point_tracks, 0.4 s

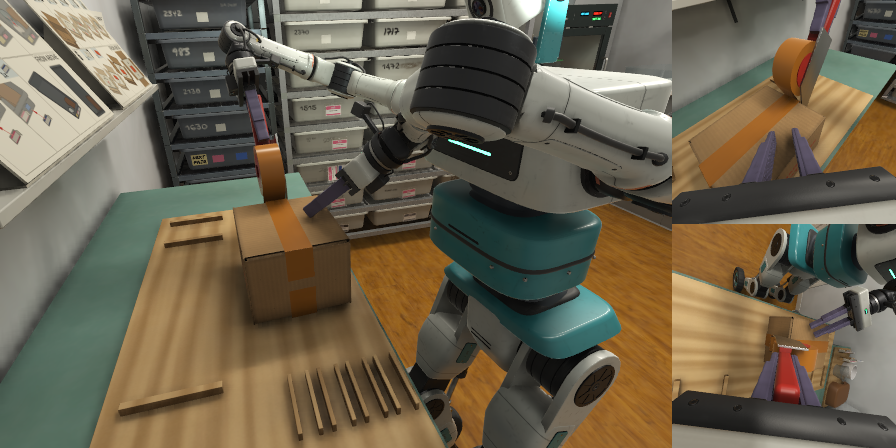R -168 -195 888, 29 95 -14, 22 -20 -95, 22. L -40 -36 776, -66 46 59, 41 -42 81, 30. Base. Camera 488, -3 -89 -45
0: (247.8, 90.3, 0.904)
1: (261.3, 141.3, 0.908)
2: (261.9, 133.7, 0.868)
10: (356.7, 172.3, 0.705)
11: (320.3, 200.1, 0.796)
12: (308.9, 209.7, 0.756)
base: (0.000, 0.000, 0.000)

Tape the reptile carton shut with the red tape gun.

0: (247.4, 89.4, 0.909)
1: (261.0, 137.7, 0.898)
2: (261.3, 133.7, 0.880)
10: (356.7, 175.1, 0.707)
11: (321.0, 203.4, 0.798)
12: (309.7, 213.2, 0.757)
